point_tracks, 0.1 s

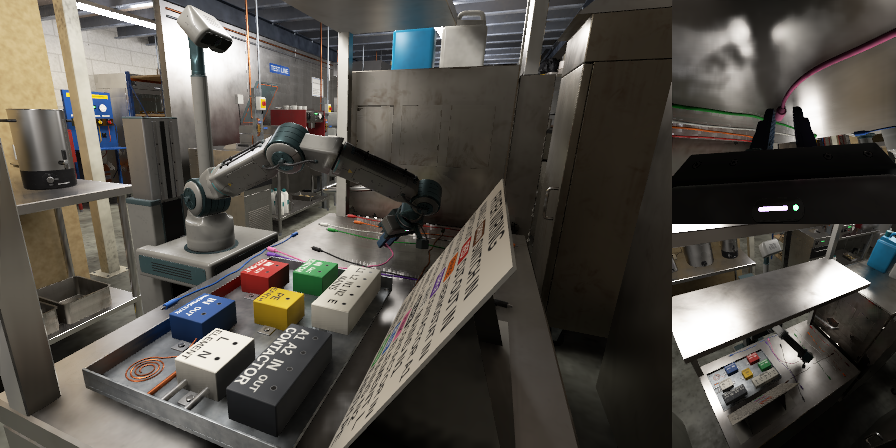R 144 53 1056, -34 53 78, -87 13 -47, 22. Base. Camera 356, 1 -96 -28
0: (404.5, 219.2, 0.963)
1: (390.1, 240.1, 1.066)
2: (378.5, 242.4, 1.047)
base: (0.000, 0.000, 0.000)

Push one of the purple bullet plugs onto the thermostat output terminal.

0: (406.6, 217.0, 0.954)
1: (391.8, 238.3, 1.057)
2: (380.2, 240.6, 1.038)
